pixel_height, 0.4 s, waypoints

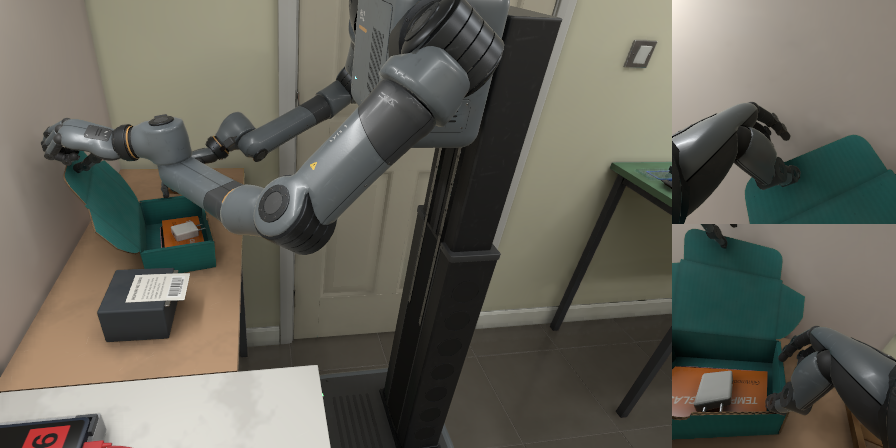R -357 551 976, -16 87 -46, -98 -18 0, 35, tips 17 11 124, 27 81 125, 6 44 75, -13 40 67. L -497 370 772, -70 69 17, 71 65 27, 26, tips 17 -17 124, 26 -75 125, 6 -44 75, -13 -40 67. Base. Camera 626, 3 53 85, 100 -6 0

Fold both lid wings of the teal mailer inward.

R182197066501501498503t497497500i500500500m500500500r500500500 L084149268500500500498t499498500i500500500m500501501r500500500 B500500500
